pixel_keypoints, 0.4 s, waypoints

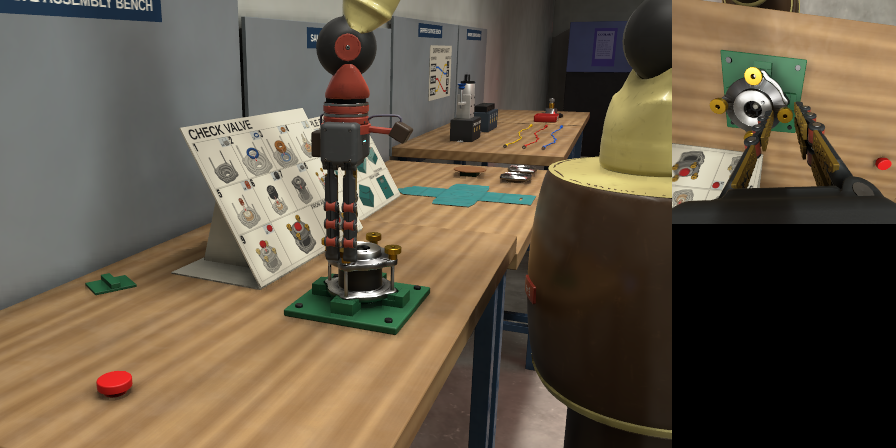R 14 27 955, 0 97 26, -26 25 -93, 34. Base. Camera 390, 0 -97 -26

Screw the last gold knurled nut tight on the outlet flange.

R509406501498521496520533505
